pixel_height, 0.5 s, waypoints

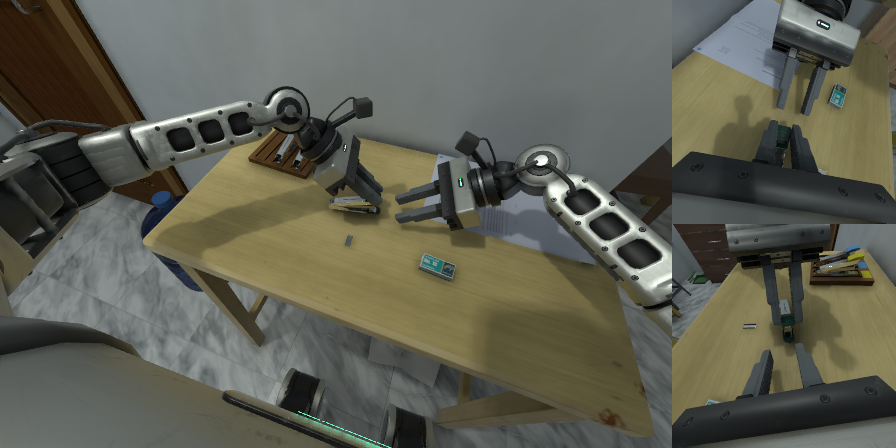R 123 382 332, -81 56 15, 12 -10 99, 32. L 71 364 352, 70 71 -12, -15 -2 -99, 18. Base. Head 18 52. Camera 419, 0 79 61, 100 0 0

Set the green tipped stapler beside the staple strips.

R375207016489506500500 L372197045503503499496 B500500500
